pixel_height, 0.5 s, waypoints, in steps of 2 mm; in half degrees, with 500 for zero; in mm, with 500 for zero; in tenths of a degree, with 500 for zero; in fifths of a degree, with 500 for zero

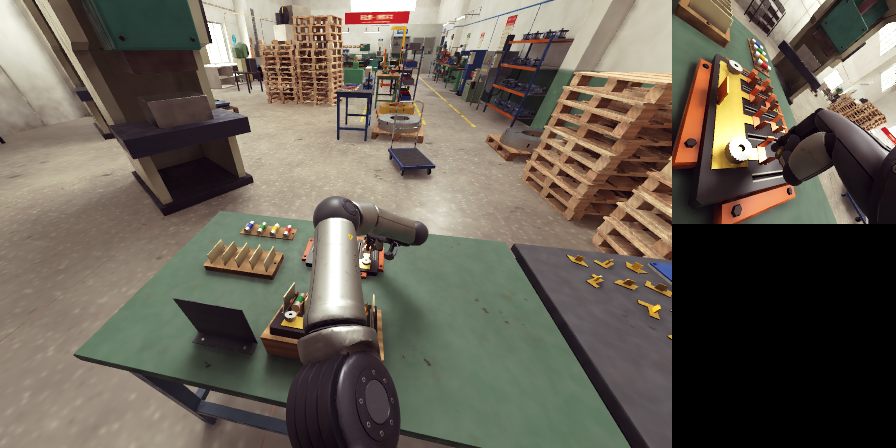R 115 553 567, -21 97 14, -62 -24 75, 0, tips 18 37 67, 15 40 105, 5 36 63, -8 34 56. Base. Head -80 38. Camera 1458, 0 62 79, 100 0 0

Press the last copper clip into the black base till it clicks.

R366255433500500500500t500500500i500500500m500500500r500500500 B500500500
